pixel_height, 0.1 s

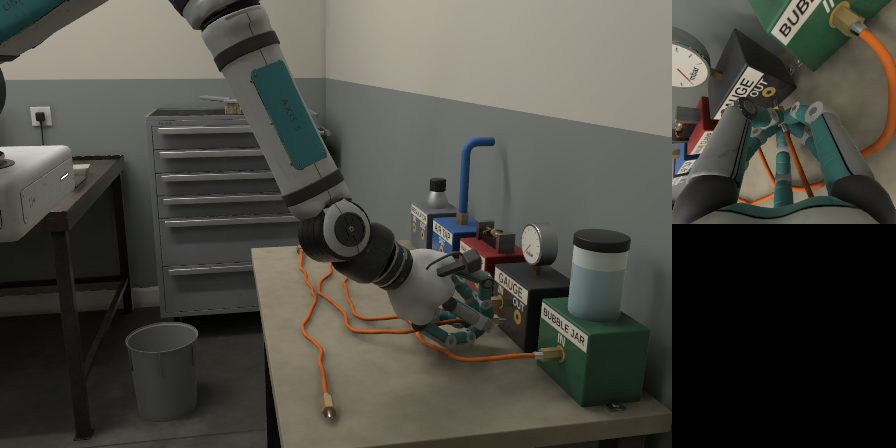R 195 342 777, 78 57 25, -61 79 10, 7, tips 0 -13 141, 11 -5 143, 7 7 142, -8 8 142, -12 -5 143. Base. Camera 384, 0 26 97, 100 0 0

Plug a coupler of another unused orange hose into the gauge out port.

R480319042500500500517t500521484i465513465m478472466r523471466l535513466 B500500500
